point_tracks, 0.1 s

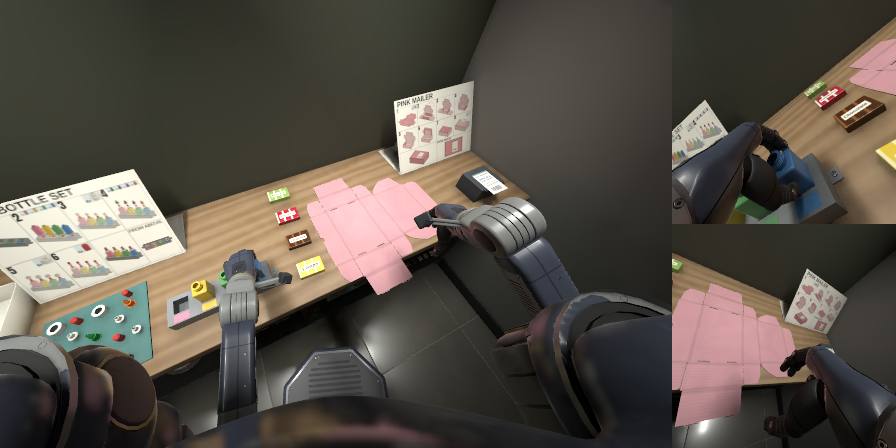R 244 32 558, 0 58 81, 13 -81 58, 68, tips 15 5 125, 24 88 125, 6 89 125, -10 41 66, -21 39 60. L -248 132 675, -12 33 94, 39 88 -26, 37, tips 15 -18 124, 24 -70 125, 6 -70 125, -10 -43 56, -22 -42 51. Base. Camera 711, 0 -57 -82
0: (453.6, 204.7, 0.460)
1: (435.2, 251.5, 0.532)
2: (430.9, 221.8, 0.583)
3: (0.015, 0.005, 0.125)
4: (0.024, 0.088, 0.125)
5: (0.006, 0.089, 0.125)
6: (-0.010, 0.041, 0.066)
7: (-0.021, 0.039, 0.060)
10: (241.9, 260.1, 0.562)
11: (255.4, 275.8, 0.667)
12: (249.8, 258.3, 0.682)
13: (0.015, -0.018, 0.124)
14: (0.024, -0.070, 0.125)
15: (0.006, -0.070, 0.125)
16: (-0.010, -0.043, 0.056)
17: (-0.022, -0.042, 0.051)
base: (0.000, 0.000, 0.000)

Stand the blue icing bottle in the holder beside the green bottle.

0: (453.6, 204.7, 0.460)
1: (435.2, 251.5, 0.532)
2: (431.0, 221.8, 0.583)
3: (0.015, 0.006, 0.124)
4: (0.024, 0.089, 0.125)
10: (241.7, 259.9, 0.562)
11: (254.5, 273.4, 0.669)
12: (250.3, 260.3, 0.680)
13: (0.015, -0.028, 0.123)
14: (0.024, -0.066, 0.125)
15: (0.006, -0.065, 0.124)
16: (-0.010, -0.042, 0.056)
